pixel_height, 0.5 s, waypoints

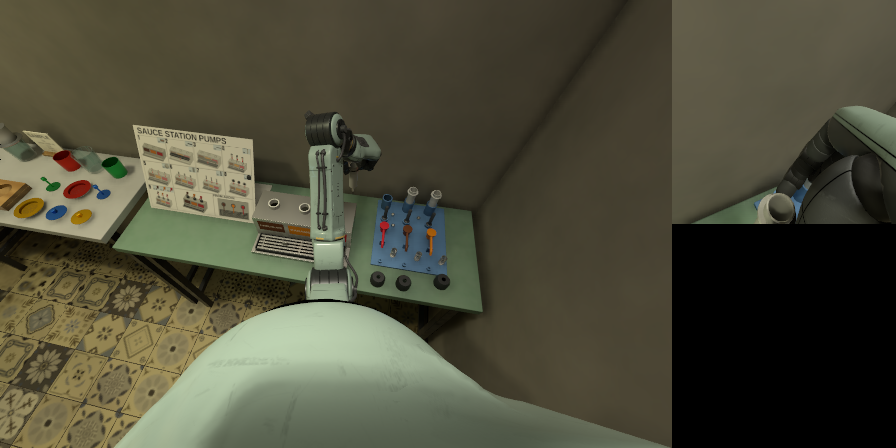R 56 594 608, -9 98 19, 88 -1 47, 18, tips 20 30 149, 20 80 150, 8 54 76, -14 52 68. Base. Head -8 56. Camera 845, 0 83 56, 100 0 0

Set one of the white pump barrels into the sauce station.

R292175251499490501485t501509498i501491498m500499501r500500500 B500500500
